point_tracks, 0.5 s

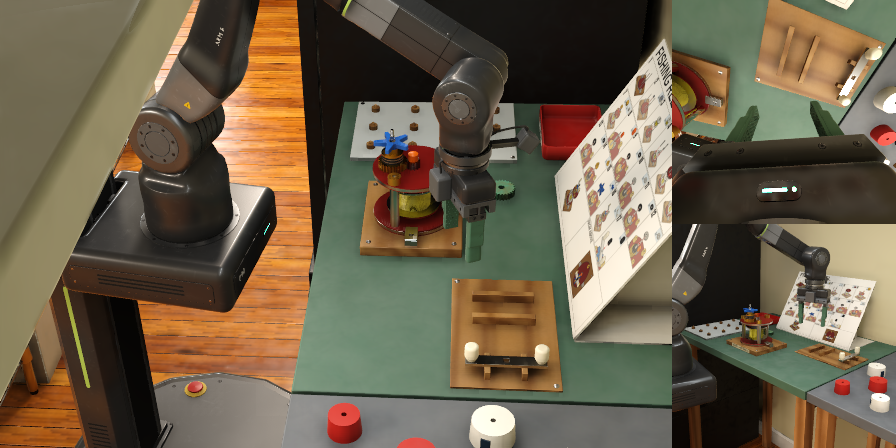R 176 17 1538, 3 81 59, 29 55 -78, 73. Base. Camera 1041, -4 -81 -58
0: (463.7, 163.1, 1.468)
1: (448.6, 216.9, 1.574)
2: (473.5, 254.3, 1.502)
base: (0.000, 0.000, 0.000)

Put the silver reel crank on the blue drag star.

0: (501.2, 233.3, 1.406)
1: (492.5, 284.0, 1.513)
2: (501.1, 328.3, 1.438)
